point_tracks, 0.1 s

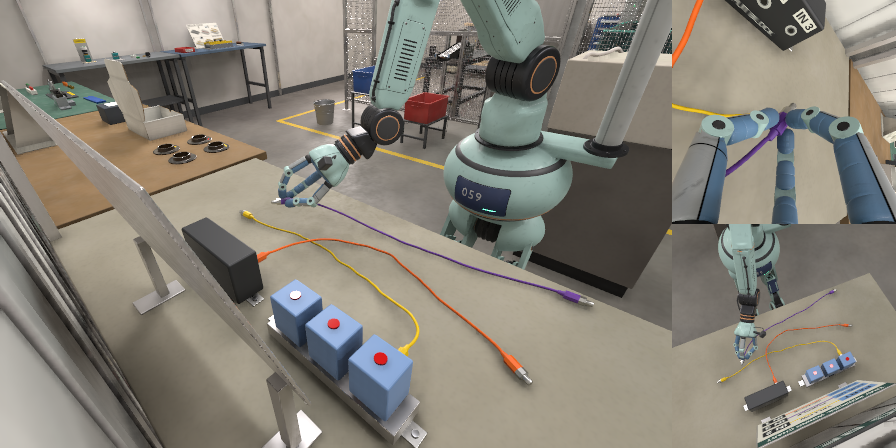R -105 -58 733, -79 59 14, -49 -76 42, 11, tips 0 -14 145, 10 5 144, -13 10 146. Base. Camera 432, -4 -84 -55
0: (330.2, 161.9, 0.716)
1: (289.6, 201.4, 0.726)
2: (283.4, 190.9, 0.740)
3: (0.000, -0.014, 0.145)
4: (0.010, 0.005, 0.144)
5: (-0.013, 0.010, 0.146)
base: (0.000, 0.000, 0.000)

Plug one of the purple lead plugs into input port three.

0: (311.5, 163.2, 0.722)
1: (273.3, 204.9, 0.717)
2: (267.8, 198.7, 0.724)
3: (0.000, -0.011, 0.144)
4: (0.009, 0.005, 0.144)
5: (-0.010, 0.006, 0.144)
